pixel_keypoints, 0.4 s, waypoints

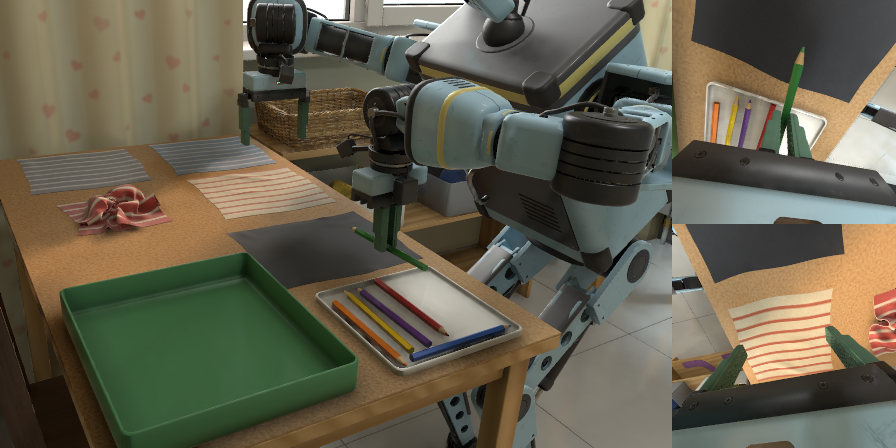R -120 -172 1292, -5 92 39, -85 17 -50, 110. L 77 27 1041, -4 92 39, 79 -21 57, 11. Base. Camera 506, 5 -92 -40

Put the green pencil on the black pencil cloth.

R438273500467361500407371500 L480394574484494569471498574
